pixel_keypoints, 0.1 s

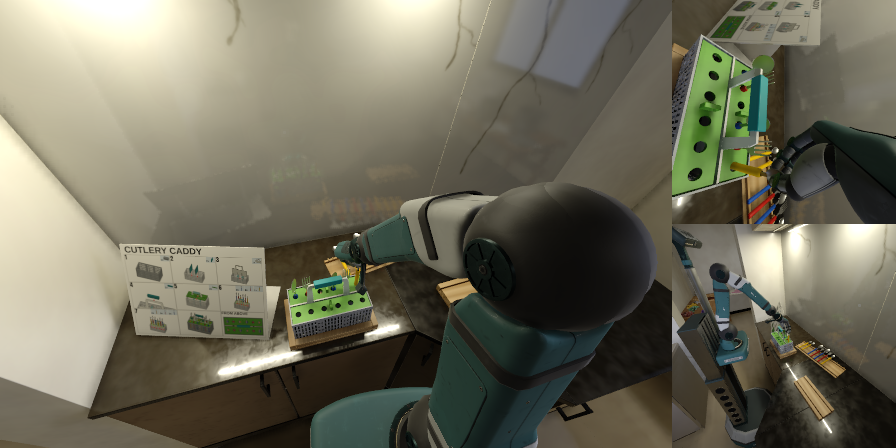R 61 114 755, 38 43 82, -79 -31 53, 1, tips 15 38 124, 23 56 124, 6 52 125. Base. Camera 820, 0 -72 -69

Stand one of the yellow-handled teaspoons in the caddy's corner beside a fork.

R505534517521563511517559506t500504499i500500500m500498499 B500500500
